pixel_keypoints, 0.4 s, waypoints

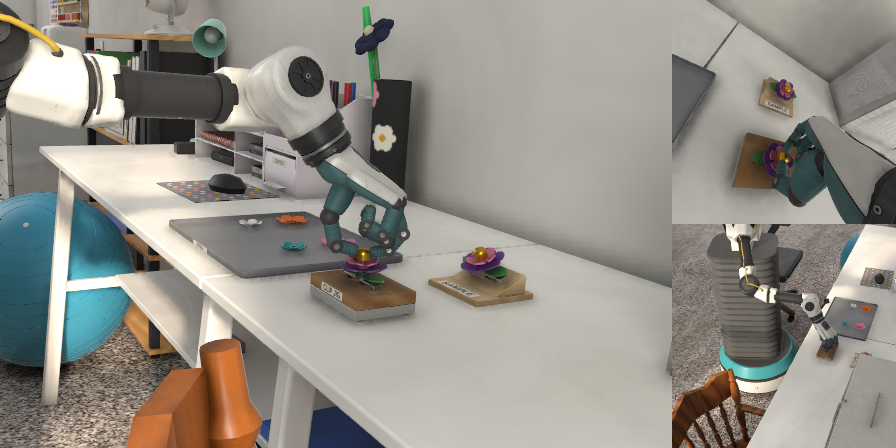R 32 43 912, -9 97 21, 98 5 17, 4, tips 18 33 106, 18 60 108, 6 45 62, -11 43 56, -22 42 51. Base. Camera 291, 5 -98 -22

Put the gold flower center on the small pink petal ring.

R536405500518556500535557499t500503499i501495498m500500500r500500500l501499500 B500500500
